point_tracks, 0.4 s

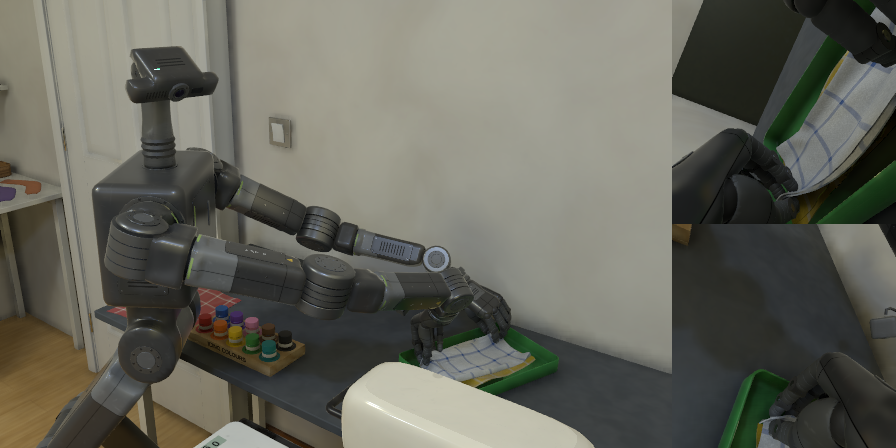R 198 300 1485, 5 96 26, -31 -23 92, 0, tips 15 39 125, 21 53 126, 4 53 125, -13 53 122, -27 53 109. L 376 266 1576, 46 83 33, -50 -6 86, 3, tips 15 -38 124, 21 -55 126, 4 -55 125, -13 -55 122, -28 -59 110. Base. Camera 831, 0 -94 -35
0: (422.6, 307.0, 1.454)
1: (425.2, 358.7, 1.476)
2: (421.4, 354.9, 1.494)
3: (0.015, 0.039, 0.125)
4: (0.021, 0.053, 0.126)
5: (0.004, 0.053, 0.125)
6: (-0.013, 0.053, 0.122)
7: (-0.027, 0.053, 0.109)
10: (473.2, 295.0, 1.537)
11: (489.4, 333.8, 1.586)
12: (496.2, 335.8, 1.567)
13: (0.015, -0.038, 0.124)
14: (0.021, -0.055, 0.126)
15: (0.004, -0.055, 0.125)
16: (-0.013, -0.055, 0.122)
17: (-0.028, -0.059, 0.110)
base: (0.000, 0.000, 0.000)

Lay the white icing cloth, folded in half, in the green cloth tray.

0: (420.3, 303.8, 1.460)
1: (424.5, 356.8, 1.475)
2: (417.7, 350.2, 1.508)
3: (0.015, 0.035, 0.124)
4: (0.021, 0.059, 0.125)
5: (0.004, 0.060, 0.125)
6: (-0.013, 0.058, 0.122)
7: (-0.028, 0.060, 0.109)
10: (470.9, 292.4, 1.543)
11: (485.2, 330.6, 1.597)
12: (495.7, 333.7, 1.567)
13: (0.015, -0.033, 0.124)
14: (0.021, -0.060, 0.125)
15: (0.004, -0.061, 0.125)
16: (-0.013, -0.061, 0.122)
17: (-0.028, -0.063, 0.109)
